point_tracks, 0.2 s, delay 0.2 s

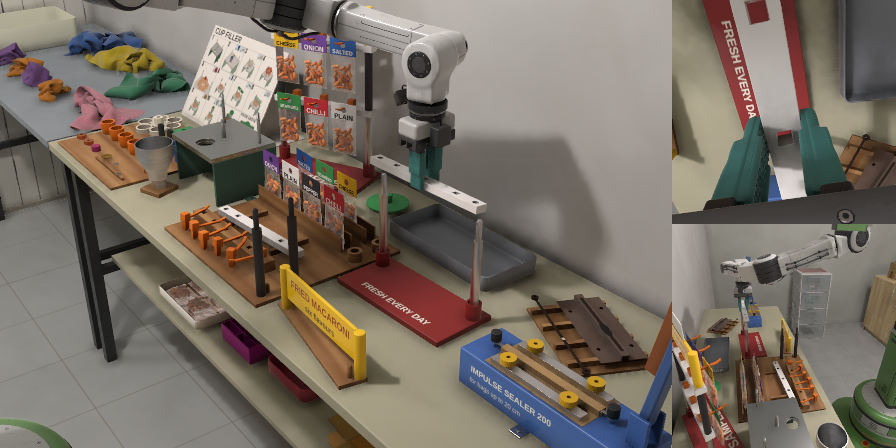R 162 -81 1544, 2 89 46, 79 -29 53, 26. Base. Camera 882, -2 -89 -46
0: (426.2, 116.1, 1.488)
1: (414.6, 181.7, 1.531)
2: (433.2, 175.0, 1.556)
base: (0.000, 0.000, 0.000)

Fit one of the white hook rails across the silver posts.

0: (429.6, 116.8, 1.483)
1: (423.5, 180.6, 1.533)
2: (431.6, 177.7, 1.544)
